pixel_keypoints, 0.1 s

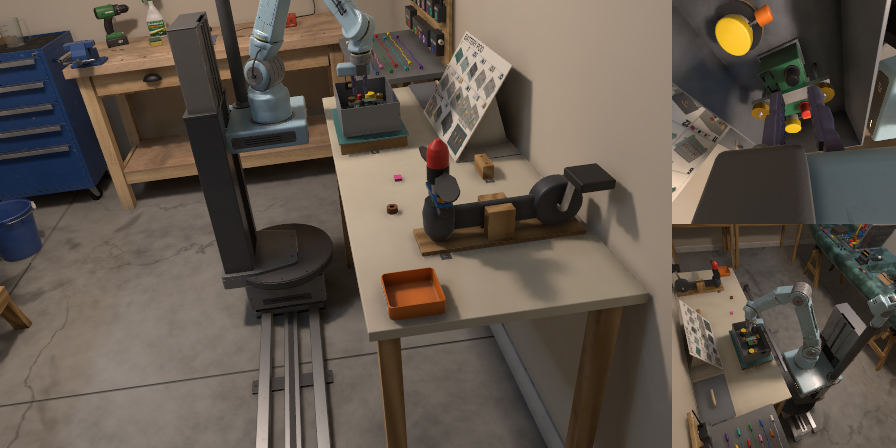R 88 -424 1734, 11 84 53, -99 4 14, 23. Base. Camera 1539, -11 -85 -52

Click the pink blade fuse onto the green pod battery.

R524227479533284482520286483 B500500500
